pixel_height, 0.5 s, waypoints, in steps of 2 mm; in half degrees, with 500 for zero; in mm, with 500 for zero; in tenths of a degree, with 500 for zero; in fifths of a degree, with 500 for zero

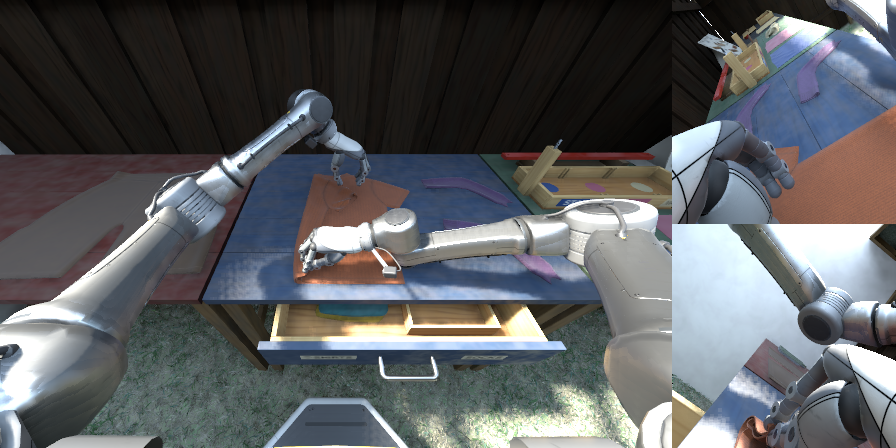R -66 461 314, -55 84 0, -84 -55 1, 0, tips 18 45 135, 27 56 136, 3 54 136, -11 51 131. L 40 388 567, 1 100 0, -99 1 -10, 40, tips 14 -23 134, 25 -78 135, 7 -79 135, -11 -79 131. Base. Head 0 45. Camera 1302, 0 71 70, 100 0 0

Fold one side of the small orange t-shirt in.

R316267415500500506500t506542476i491473486m502487493r500501500 L348180457500500499501t500500500i500499500m500500500r500500500 B501500500 E499500
